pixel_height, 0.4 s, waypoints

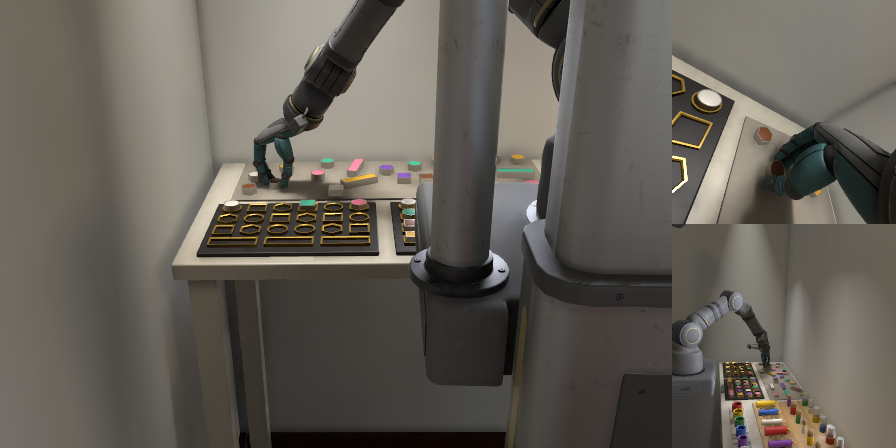R -109 410 1074, 0 100 1, -85 0 52, 19, tips 13 23 105, 18 55 106, 3 54 106. Base. Camera 430, -1 42 91, 100 2 0

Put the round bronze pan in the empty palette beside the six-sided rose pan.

R275173028500500500484t501512497i500492498m500497499 B500500500
